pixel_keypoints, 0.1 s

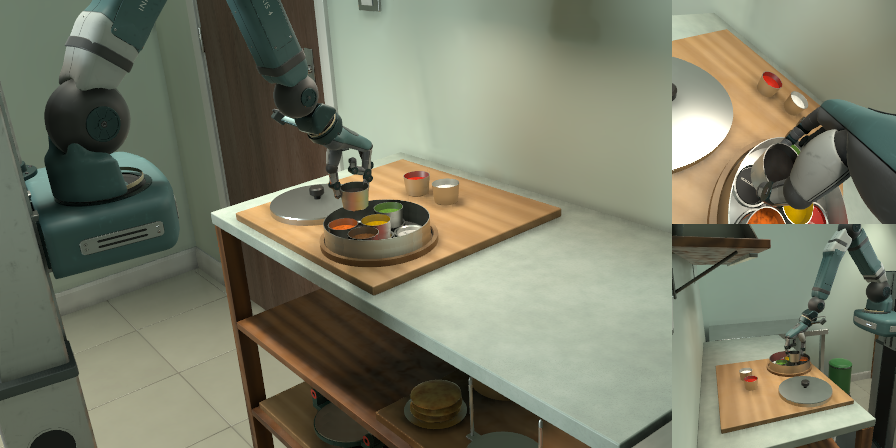R 31 -70 1468, 5 89 45, 84 -28 46, 30, tips 15 16 124, 16 77 125, 6 45 63. Camera 606, -10 -92 -38

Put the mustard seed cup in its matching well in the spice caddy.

R513357502508451504523444499t502521496i502480496m500500500
